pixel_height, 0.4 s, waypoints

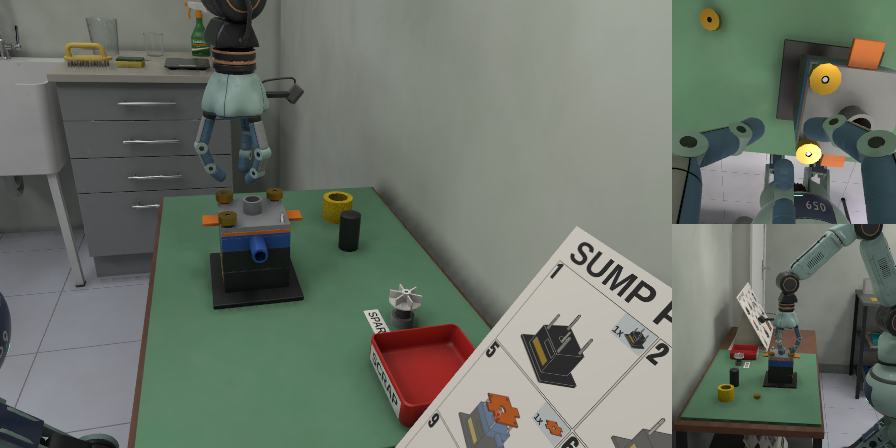R -135 268 706, 0 100 1, -15 1 -99, 37, tips 0 -27 147, 23 13 146, -23 13 147. Base. Camera 435, 3 45 90, 100 -6 0

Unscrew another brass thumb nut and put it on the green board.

R222174171500543500501t500499500i500500500m500500500
